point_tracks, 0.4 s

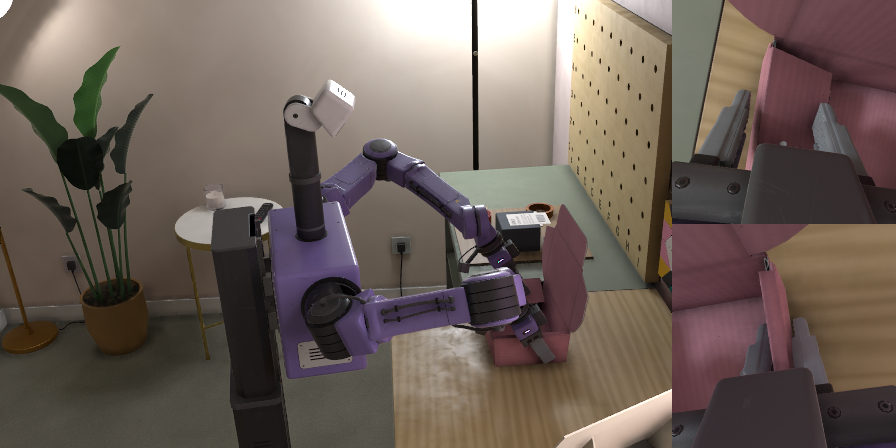R 470 290 1752, 58 73 35, 1 43 -90, 18. L 457 154 1933, 60 76 26, -1 33 -95, 58. Base. Camera 1063, -8 -90 -42
0: (517.7, 314.8, 1.710)
1: (542.1, 347.0, 1.770)
2: (546.5, 356.7, 1.735)
10: (493.0, 248.5, 1.902)
11: (522.8, 291.4, 1.896)
12: (516.0, 278.7, 1.970)
base: (0.000, 0.000, 0.000)

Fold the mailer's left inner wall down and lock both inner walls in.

0: (518.2, 318.4, 1.715)
1: (543.5, 350.2, 1.773)
2: (547.8, 359.9, 1.738)
10: (495.5, 260.3, 1.922)
11: (524.3, 302.0, 1.928)
12: (517.3, 286.2, 1.999)
